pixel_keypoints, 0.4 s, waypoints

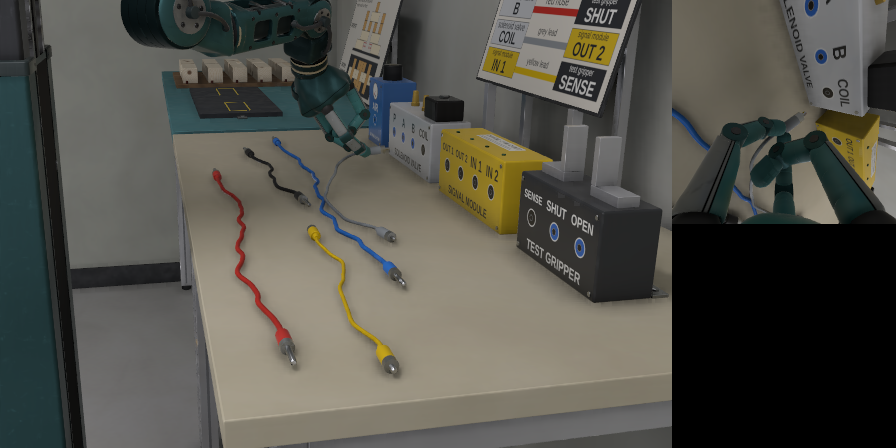R 46 -129 1338, 60 75 29, 63 -21 -75, 11, tips 0 -7 148, -19 -11 99, -12 7 151. Base. Camera 1145, 1 -96 -29

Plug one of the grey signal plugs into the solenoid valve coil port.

R490297501530385498538380505t500509494i500500500m508495496 B500500500
